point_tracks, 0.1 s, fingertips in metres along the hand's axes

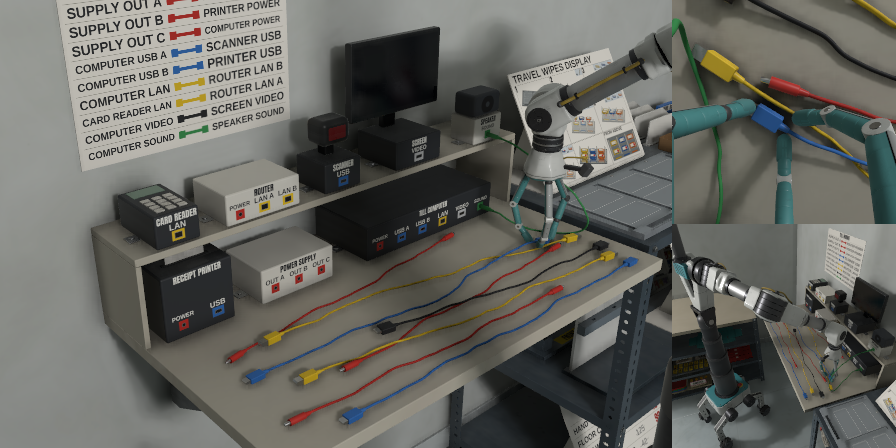R 424 32 1706, 1 91 42, -84 24 -48, 33, tips 0 -38 200, 13 8 199, -13 8 200. Base. Camera 1621, -1 -91 -42
0: (542.1, 185.5, 1.655)
1: (545.7, 235.2, 1.719)
2: (527.4, 241.4, 1.693)
3 thumb: (0.000, -0.038, 0.200)
4 index: (0.013, 0.008, 0.199)
5 middle: (-0.013, 0.008, 0.200)
base: (0.000, 0.000, 0.000)

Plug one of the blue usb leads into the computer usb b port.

0: (541.7, 186.3, 1.657)
1: (545.2, 236.0, 1.720)
2: (527.0, 242.1, 1.695)
3 thumb: (0.000, -0.037, 0.200)
5 middle: (-0.014, 0.008, 0.200)
